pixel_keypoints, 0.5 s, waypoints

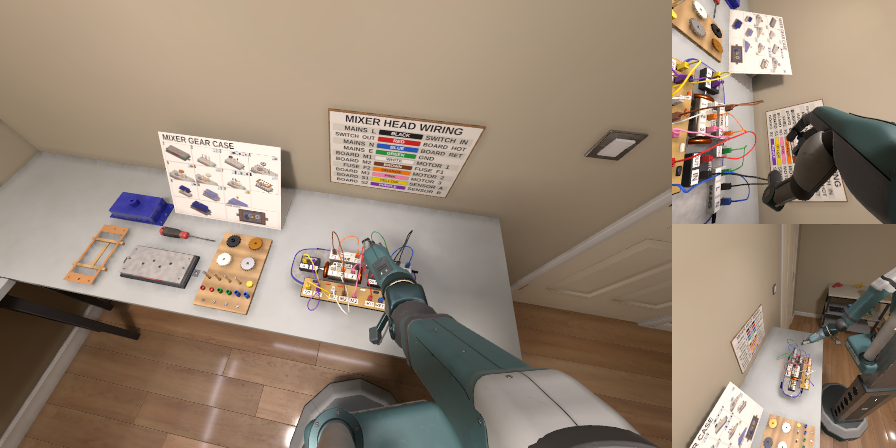R 115 87 632, 33 7 94, -54 -80 25, 34, tips 16 13 109, 16 81 111, 6 44 74. Base. Head 82 58. Camera 855, 0 -53 -85

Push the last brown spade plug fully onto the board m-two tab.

R550544491562566490550532496t500500500i500500500m500500500
